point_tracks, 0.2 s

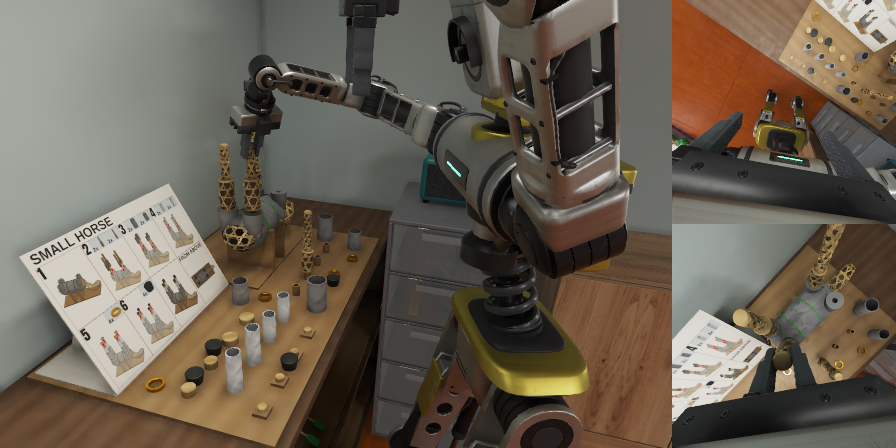R -211 -177 1139, -27 72 63, 77 -24 60, 21. L 27 -186 596, -3 92 40, -5 -40 91, 110. Base. Camera 648, 3 -92 -40
0: (257.1, 107.9, 1.063)
1: (241.6, 152.2, 1.127)
2: (256.3, 149.8, 1.152)
10: (361.2, -27.8, 0.548)
11: (351.9, 72.7, 0.655)
12: (361.0, 84.4, 0.536)
base: (0.000, 0.000, 0.000)

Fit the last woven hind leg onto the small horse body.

0: (257.2, 110.3, 1.066)
1: (242.5, 154.2, 1.130)
2: (255.6, 152.1, 1.152)
